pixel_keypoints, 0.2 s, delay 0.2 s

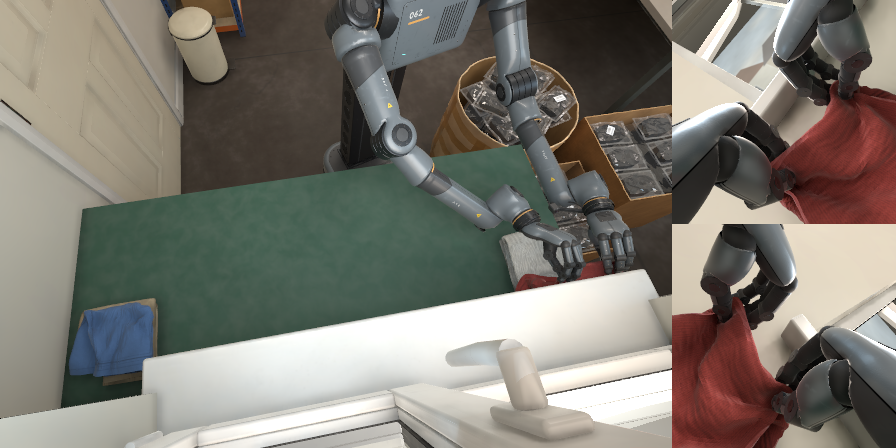R 542 120 811, 17 99 0, 50 -9 -86, 1, tips 16 42 122, 25 59 125, 6 60 126, -13 51 121. L 652 102 819, 17 98 0, 34 -6 94, 2, tips 16 -41 121, 25 -61 125, 6 -59 126, -13 -51 121. Base. Camera 974, 1 -38 -93

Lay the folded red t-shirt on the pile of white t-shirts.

R714494511717567519722567527t505530484i498478490m500485492r500500500 L759483512762555518765556527t505470484i498523490m500515493r500500499 B500500500
